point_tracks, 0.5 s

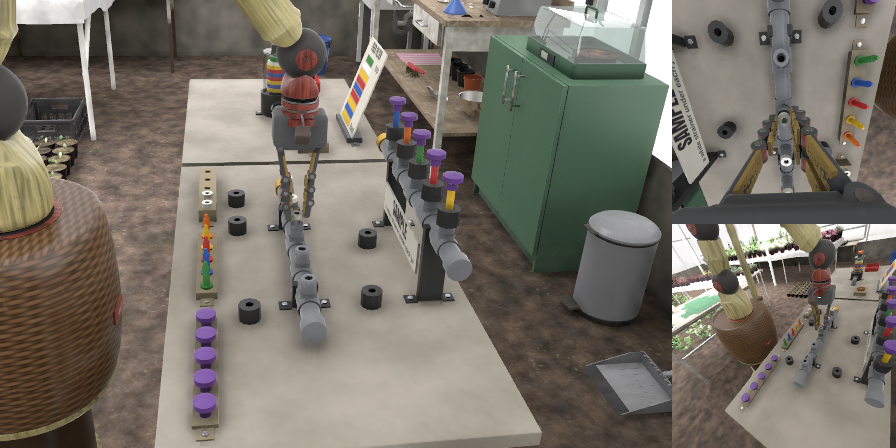R -70 -32 1311, -5 89 46, -99 2 -15, 20. Camera 697, 4 -89 -46
0: (298.0, 142.9, 1.256)
1: (307.3, 204.9, 1.314)
2: (285.2, 205.3, 1.308)

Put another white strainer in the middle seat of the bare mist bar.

0: (298.1, 148.7, 1.261)
1: (306.5, 210.2, 1.319)
2: (286.5, 210.7, 1.313)
